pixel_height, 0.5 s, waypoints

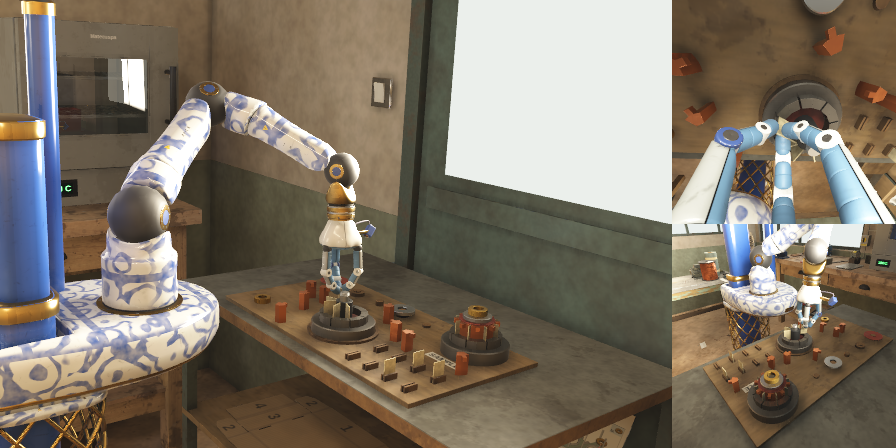R 30 491 1520, 3 100 -9, 24 -9 -97, 3, tips 0 -16 147, 6 2 145, -6 2 145. Base. Camera 583, 1 23 97, 100 -5 0

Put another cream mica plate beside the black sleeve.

R339291085506500501505t500501499i482497490m518497490 B500500500
